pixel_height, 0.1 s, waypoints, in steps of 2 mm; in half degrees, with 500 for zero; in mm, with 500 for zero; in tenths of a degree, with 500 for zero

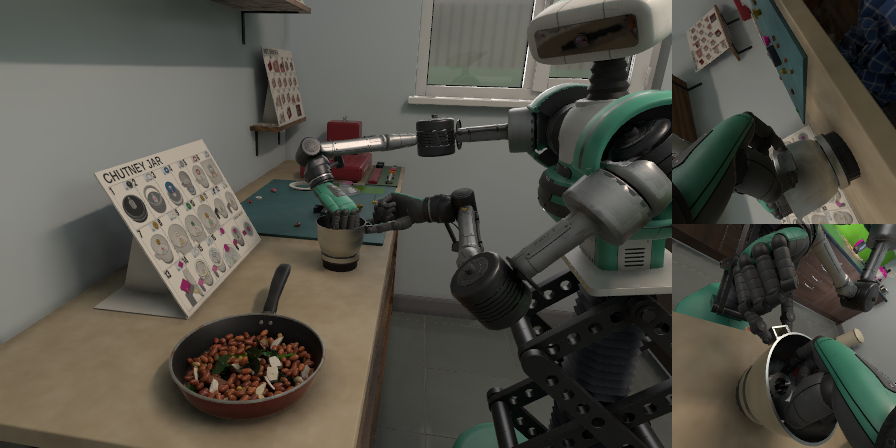R 21 382 1018, -5 100 -6, 79 0 -62, 18, tips 15 24 124, 15 71 125, 7 44 72, -10 40 64, -21 39 58. L 89 352 1033, -92 30 -25, 26 0 -97, 12, tips 14 -28 124, 15 -65 125, 7 -45 63, -10 -43 56, -22 -41 51. Base. Camera 1244, 1 32 95, 100 -3 0

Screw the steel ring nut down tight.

R339240431500501500486t501516497i502483496m500500499r500500499l500500499 L369226446500500500488t505465485i507534484m500500500r501501500l500500500 B500500500
